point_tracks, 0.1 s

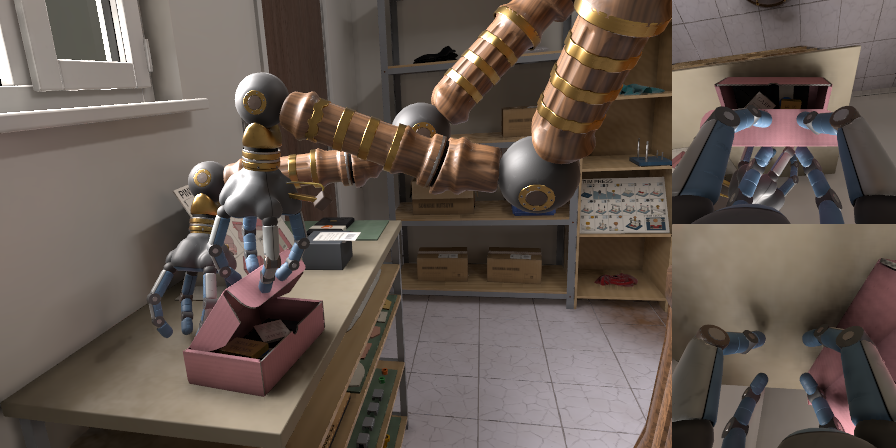R -267 198 970, -7 99 -12, 51 -7 -86, 78, tips 0 -49 179, 49 0 178, 0 49 179, -49 0 179. L -129 82 863, -6 95 31, 39 31 -87, 57, tips 0 39 179, 38 1 179, 0 -38 179, -39 0 179. Base. Camera 454, -8 -96 -25
0: (200.2, 264.1, 0.984)
1: (186.6, 325.0, 1.012)
2: (201.1, 330.7, 0.928)
3: (0.000, -0.049, 0.179)
4: (0.049, 0.000, 0.178)
5: (0.000, 0.049, 0.179)
6: (-0.049, 0.000, 0.179)
10: (259.5, 202.9, 0.826)
11: (264.2, 281.0, 0.829)
12: (252.4, 262.9, 0.897)
13: (0.000, 0.039, 0.179)
14: (0.038, 0.001, 0.179)
15: (0.000, -0.038, 0.179)
16: (-0.039, 0.000, 0.179)
base: (0.000, 0.000, 0.000)

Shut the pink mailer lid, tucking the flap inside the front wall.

0: (200.2, 264.3, 0.984)
1: (186.8, 325.3, 1.011)
2: (201.3, 330.8, 0.927)
5: (0.000, 0.049, 0.178)
6: (-0.049, 0.000, 0.178)
10: (270.4, 213.0, 0.824)
11: (269.2, 290.9, 0.831)
12: (257.3, 269.9, 0.896)
14: (0.039, 0.000, 0.179)
